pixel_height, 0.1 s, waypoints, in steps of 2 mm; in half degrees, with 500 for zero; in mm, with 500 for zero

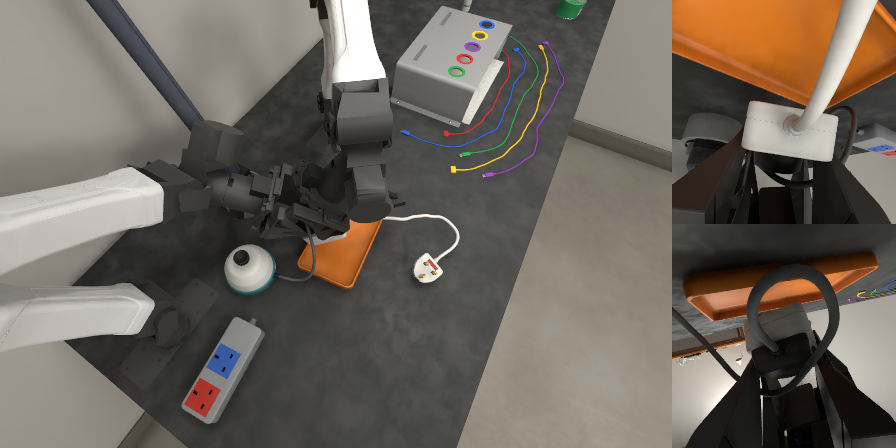R -75 522 290, 89 44 -5, 9 -7 99, 49. L -35 528 290, -57 82 -7, 0 -9 -100, 59. Camera 1413, -2 88 48, 100 3 0

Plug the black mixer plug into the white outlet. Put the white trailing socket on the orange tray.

R302220445500501500516 L323220442500502500495
